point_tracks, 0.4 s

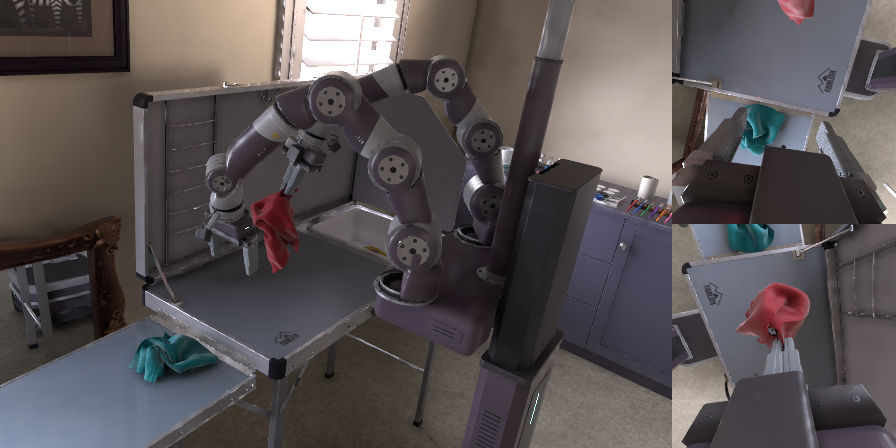R -117 -87 1454, -43 83 36, -73 -55 41, 4. L -225 75 1310, -1 78 62, 81 37 -45, 94. Base. Camera 1580, 11 -92 -37
0: (307.2, 144.3, 1.410)
1: (290.4, 189.8, 1.449)
2: (283.7, 184.7, 1.458)
10: (227.3, 214.2, 1.235)
11: (252.4, 267.6, 1.284)
12: (214.3, 247.2, 1.336)
base: (0.000, 0.000, 0.000)

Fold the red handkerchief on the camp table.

0: (294.7, 167.3, 1.425)
1: (284.4, 213.9, 1.463)
2: (276.8, 209.2, 1.474)
10: (229.2, 213.8, 1.242)
11: (253.0, 267.8, 1.289)
12: (214.9, 247.5, 1.340)
